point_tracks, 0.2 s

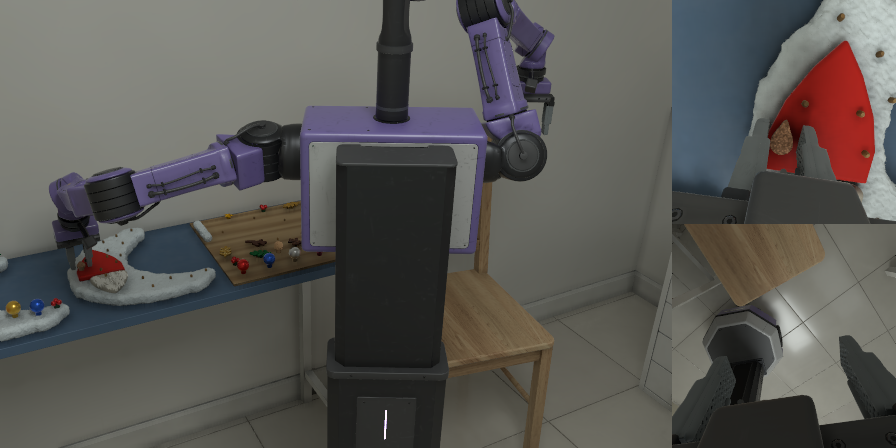R 460 -235 1781, -1 89 45, 100 2 -2, 94. L -612 89 1737, -12 75 65, 89 -20 41, 27. Base. Camera 927, 1 -89 -45
0: (528.6, 79.4, 1.727)
1: (499.1, 127.2, 1.782)
2: (545.7, 127.8, 1.780)
10: (74.0, 222.4, 1.660)
11: (89.5, 258.0, 1.747)
12: (69.3, 262.3, 1.728)
base: (0.000, 0.000, 0.000)

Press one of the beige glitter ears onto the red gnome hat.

0: (528.8, 79.5, 1.727)
1: (499.3, 127.2, 1.782)
2: (545.9, 127.8, 1.780)
10: (72.8, 215.8, 1.652)
11: (88.4, 251.9, 1.739)
12: (68.1, 256.1, 1.720)
